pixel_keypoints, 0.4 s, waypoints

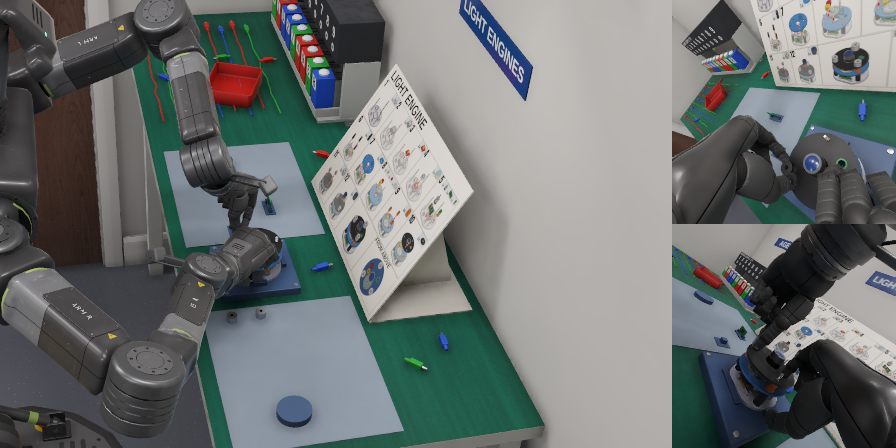R -144 70 1849, 18 39 90, 42 -86 29, 29, tips 15 16 125, 15 77 125, 6 44 74, -10 40 66, -21 39 59. L -168 3 1895, -7 79 60, -37 54 -76, 4, tips 14 -33 125, 16 -60 125, 6 -44 67, -9 -40 59, -21 -40 53. Base. Camera 1246, 8 -79 -60

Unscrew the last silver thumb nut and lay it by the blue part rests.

R398522502410578502422546501t500501500i501494499m500500499r500500500l500500500 L407419500406507502405497499t502487496i502511496m500499495r499499498l500499498 B500500500
